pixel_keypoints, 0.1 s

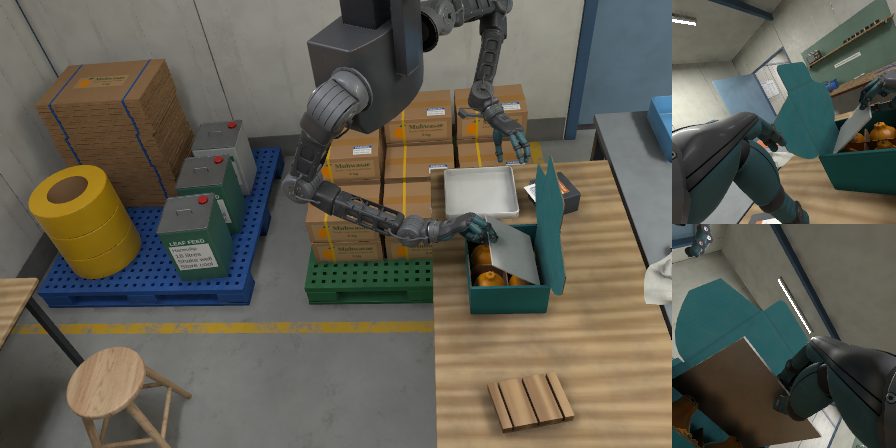R 422 42 1588, 85 52 -13, 32 -68 -66, 1, tips 15 37 124, 24 53 126, 7 53 126, -10 41 60. L 524 -196 1749, 25 94 22, -40 -11 91, 88, tips 15 5 124, 23 -98 126, 6 -98 126, -10 -40 66. Base. Camera 2227, -15 -70 -69

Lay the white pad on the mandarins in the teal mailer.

R614497509649533510652530513t501505499i499497499m500498499r500500500 L666342500661401500685401500t500500500i500500500m500500500r500500500 B500500500
